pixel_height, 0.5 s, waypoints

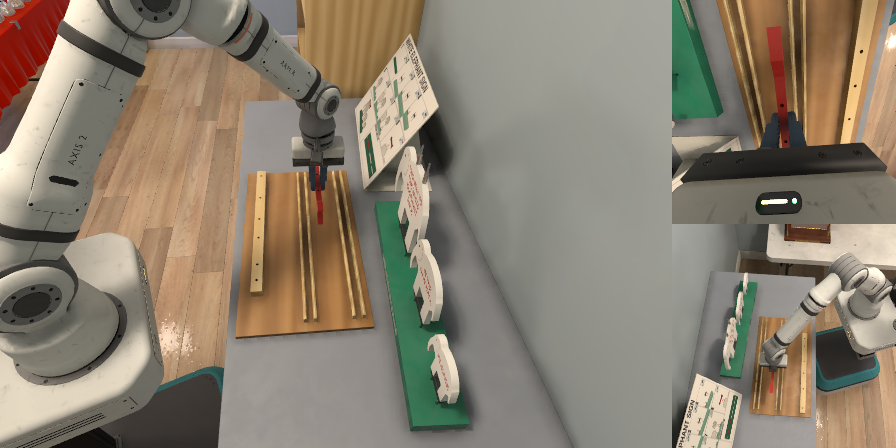R -23 610 692, 0 100 1, -100 0 -9, 11. Base. Camera 732, 2 73 68, 100 -3 0

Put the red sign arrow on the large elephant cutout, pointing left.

R375146275500504500489 B500500500
